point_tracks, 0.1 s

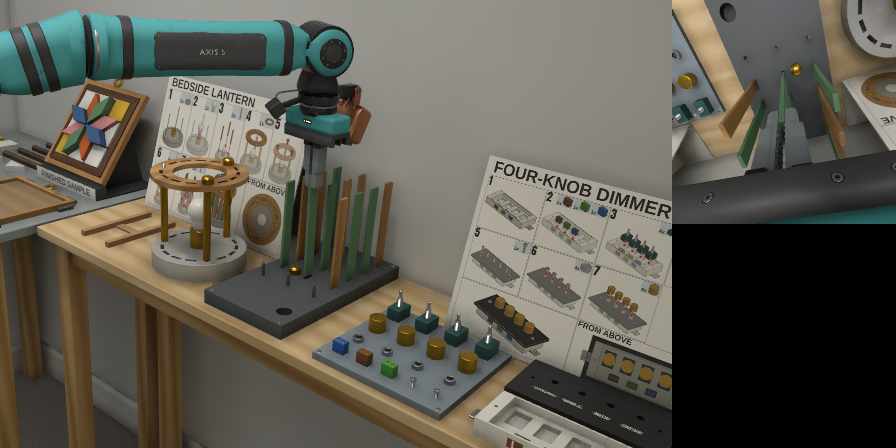R -39 -77 1312, -7 93 36, -74 -29 61, 5. Camera 619, 7 -93 -36
0: (317.0, 110.7, 1.269)
1: (318.0, 180.6, 1.305)
2: (307.6, 177.0, 1.320)

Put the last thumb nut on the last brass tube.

0: (317.4, 106.4, 1.267)
1: (316.4, 176.3, 1.303)
2: (309.8, 173.1, 1.317)
